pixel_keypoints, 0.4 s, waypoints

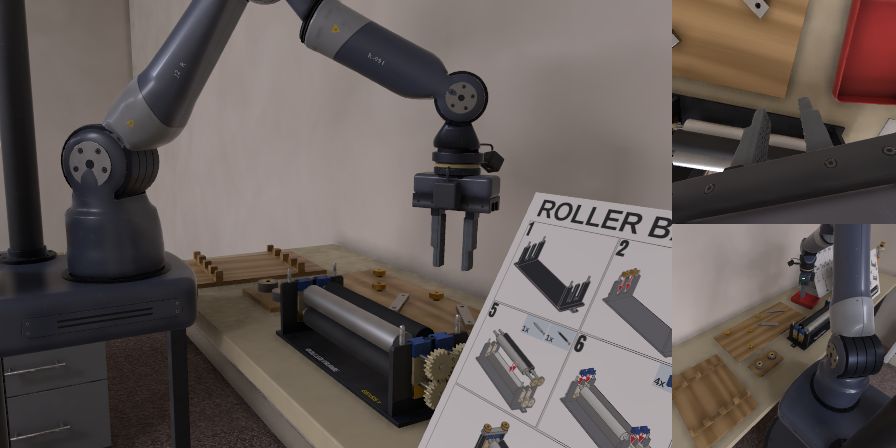R 166 50 859, -2 99 16, 85 10 -51, 31. Base. Camera 337, 0 -99 -17

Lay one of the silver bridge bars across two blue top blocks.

R631436616611547605644550625 B500500500
